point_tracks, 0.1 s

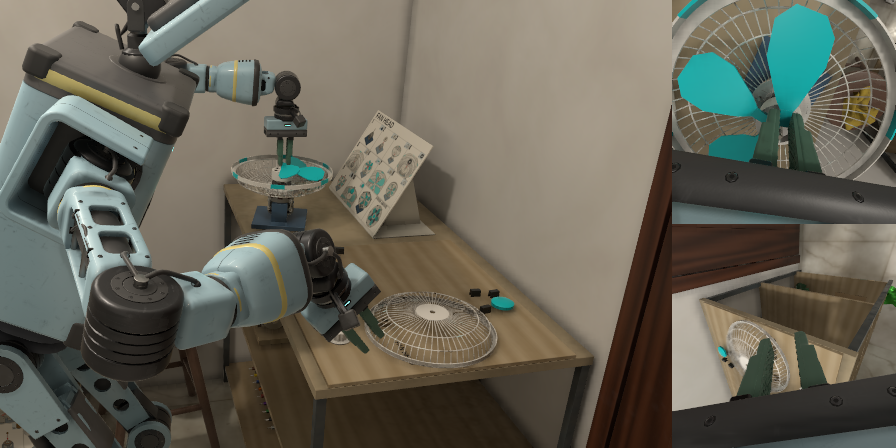R 53 182 1113, 47 66 58, -72 67 -19, 23. L -143 -175 1924, -7 93 37, -96 4 -28, 11. Base. Camera 754, 7 -93 -37
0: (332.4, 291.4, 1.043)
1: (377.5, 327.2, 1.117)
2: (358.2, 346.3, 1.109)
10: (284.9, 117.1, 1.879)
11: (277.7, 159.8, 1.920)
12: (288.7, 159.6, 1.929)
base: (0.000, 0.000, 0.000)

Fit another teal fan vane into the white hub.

0: (332.3, 291.5, 1.043)
1: (377.4, 327.3, 1.117)
2: (358.2, 346.4, 1.109)
10: (284.8, 117.1, 1.879)
11: (279.5, 159.8, 1.921)
12: (286.6, 159.7, 1.926)
